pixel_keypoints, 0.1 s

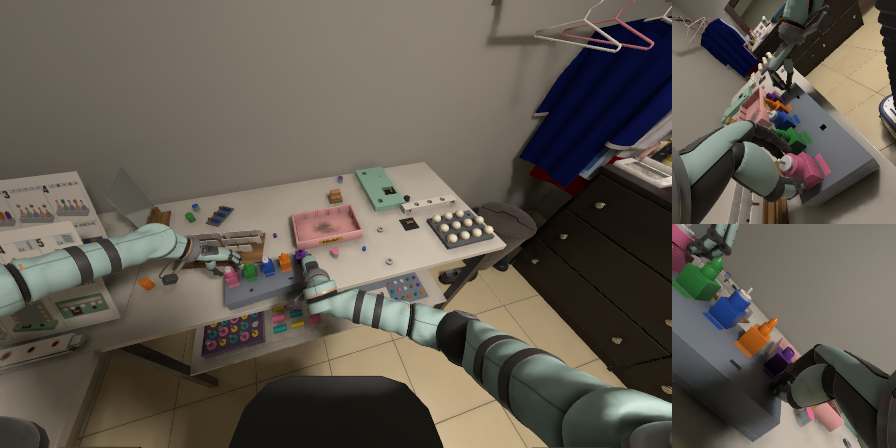R -86 144 708, -10 36 93, -24 -91 33, 0, tips 12 40 103, 20 41 105, 5 43 106. L -319 137 664, -1 69 73, -88 33 -33, 30, tips 12 -18 104, 20 -61 105, 5 -60 105. Base. Head 0 45. Camera 673, 0 -68 -73

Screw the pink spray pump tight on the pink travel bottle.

R472555506473571505471562505t501501500i499497499m500496498 L376530499385574497399561502t500500500i500500500m500500500 B500500500
